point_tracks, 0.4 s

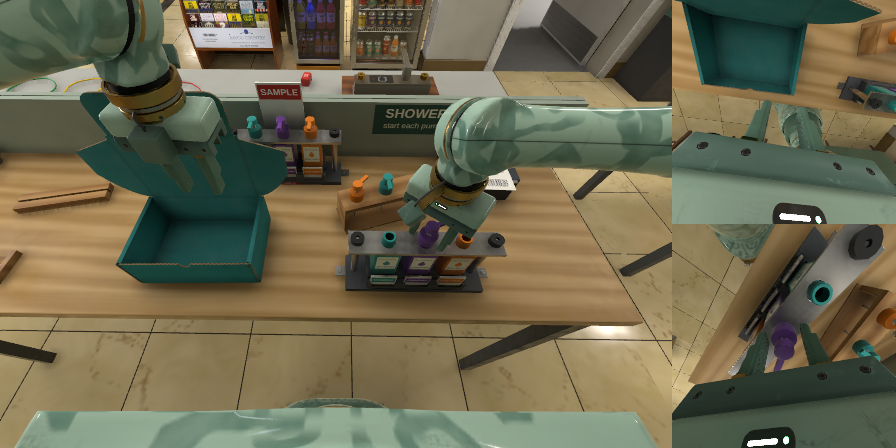R 160 19 482, 1 56 83, -78 -52 36, 44. L -192 -58 398, 0 57 82, 100 7 -5, 36. Base. Head 0 55. Camera 1353, 0 -57 -82
0: (451.4, 187.8, 0.382)
1: (445.2, 244.2, 0.470)
2: (411.7, 224.3, 0.493)
10: (155.3, 104.8, 0.299)
11: (219.3, 183.5, 0.396)
12: (181.2, 180.9, 0.399)
base: (0.000, 0.000, 0.000)
head: (0.001, 0.961)

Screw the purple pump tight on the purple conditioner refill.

0: (453.8, 185.4, 0.376)
1: (446.7, 241.9, 0.465)
2: (412.5, 222.5, 0.487)
10: (155.5, 104.7, 0.299)
11: (219.4, 183.4, 0.396)
12: (181.3, 180.8, 0.399)
